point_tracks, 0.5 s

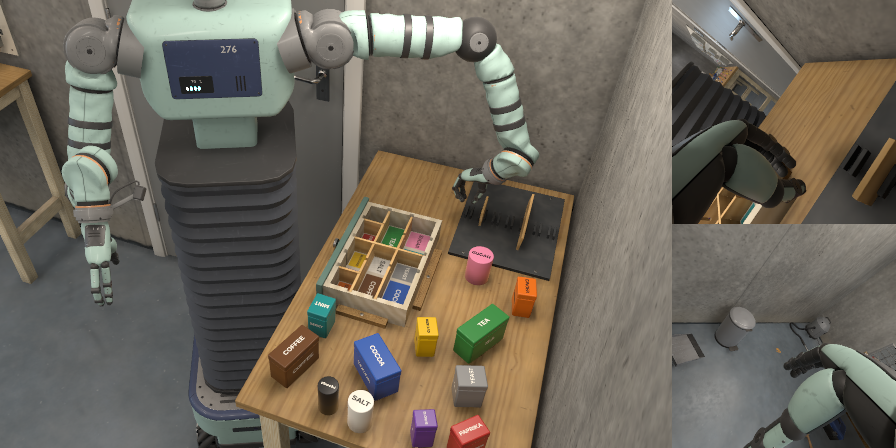R -414 102 1172, -1 74 68, 8 68 -73, 81, tips 13 -10 103, 18 89 104, 3 90 105. L 335 -65 1609, -2 73 68, 84 38 -39, 14, tips 13 -26 105, 17 -52 105, 4 -52 105. Base. Camera 1136, 1 -74 -68
0: (93.7, 231.2, 1.091)
1: (114.6, 259.0, 1.209)
2: (104.9, 299.5, 1.135)
3: (0.013, -0.010, 0.103)
4: (0.018, 0.089, 0.104)
5: (0.003, 0.090, 0.105)
10: (475.8, 159.0, 1.527)
11: (473.9, 199.7, 1.602)
12: (461.6, 194.8, 1.615)
13: (0.013, -0.026, 0.105)
14: (0.017, -0.052, 0.105)
15: (0.004, -0.052, 0.105)
base: (0.000, 0.000, 0.000)

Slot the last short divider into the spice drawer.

0: (93.8, 231.1, 1.091)
1: (114.7, 258.9, 1.209)
2: (105.0, 299.4, 1.135)
10: (494.4, 159.0, 1.575)
11: (492.5, 197.8, 1.651)
12: (479.6, 194.7, 1.660)
14: (0.018, -0.052, 0.105)
